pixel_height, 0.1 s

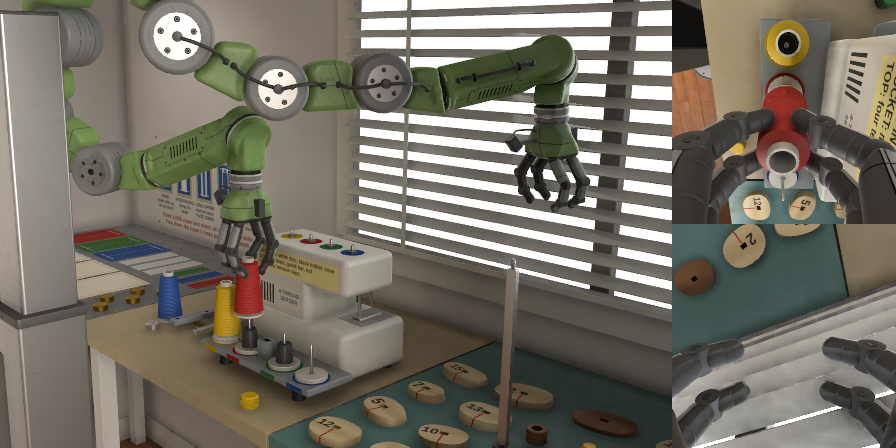R 388 274 1396, 8 99 8, -41 -4 91, 54, tips 18 -35 135, 18 35 134, -18 35 134, -18 -35 135. L -163 402 1423, 0 100 0, 73 0 68, 11, tips 19 12 145, 18 -15 145, -18 -20 146, -18 19 147. Base. Camera 606, 0 22 98, 100 -1 0

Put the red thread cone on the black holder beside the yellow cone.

R549204332500501500499t500500500i500500501m500500499r500500500 L247268199499500500489t499490496i500518492m500523491r500475490 B500500500
